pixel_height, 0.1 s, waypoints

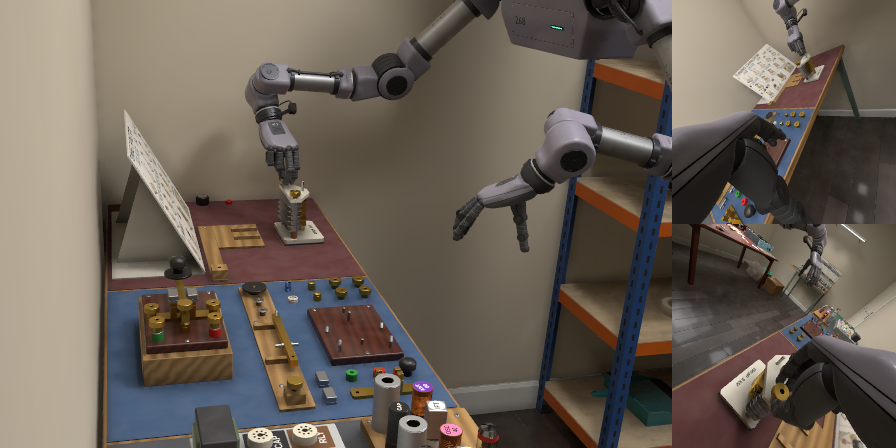R -93 587 1925, 3 100 -3, 49 -4 -87, 18, tips 14 31 124, 22 65 125, 5 64 125, -11 40 64, -27 38 58. L 314 532 1422, -5 100 2, 91 5 -41, 96, tips 15 12 123, 26 -105 124, 5 -106 125, -16 -106 122, -40 -102 103. Base. Camera 721, 2 34 94, 100 -5 0

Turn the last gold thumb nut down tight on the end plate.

R285176134499525500485t502511497i499491497m500495498r500500499l500500499 L492237189500499500500 B500500500
